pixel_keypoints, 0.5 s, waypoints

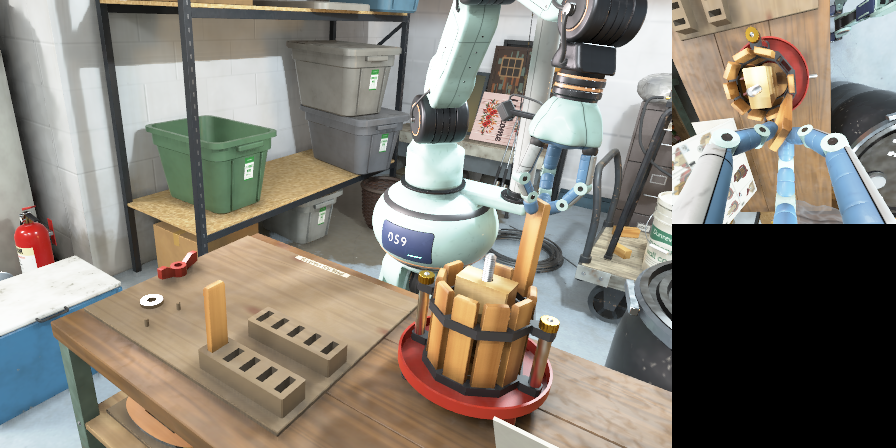R 294 -27 702, -12 92 38, 96 1 28, 6, tips 0 -16 146, 6 7 144, -6 7 144. Base. Camera 549, 4 -92 -39

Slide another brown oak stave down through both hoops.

R720409541692526538703526535t500515493i488490492m511490491 B500500500
